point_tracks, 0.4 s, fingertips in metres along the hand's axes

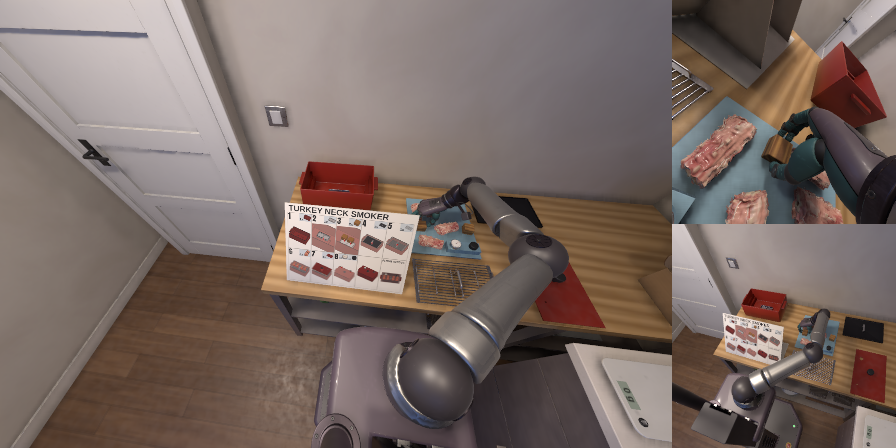R 362 0 944, 0 60 80, -99 -9 7, 41, tips 15 18 125, 24 74 126, 6 75 125, -10 40 66, -21 39 59. Base. Camera 792, 0 -60 -80
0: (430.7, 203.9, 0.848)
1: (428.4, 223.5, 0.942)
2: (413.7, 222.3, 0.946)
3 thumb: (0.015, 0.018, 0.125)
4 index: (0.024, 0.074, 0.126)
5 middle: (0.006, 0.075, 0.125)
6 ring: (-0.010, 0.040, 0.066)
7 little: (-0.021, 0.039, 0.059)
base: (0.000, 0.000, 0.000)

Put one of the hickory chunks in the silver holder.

0: (430.7, 203.9, 0.848)
1: (425.8, 223.3, 0.943)
2: (416.3, 222.5, 0.945)
3 thumb: (0.016, 0.029, 0.123)
4 index: (0.024, 0.068, 0.125)
5 middle: (0.006, 0.069, 0.124)
6 ring: (-0.010, 0.040, 0.064)
7 little: (-0.021, 0.039, 0.058)
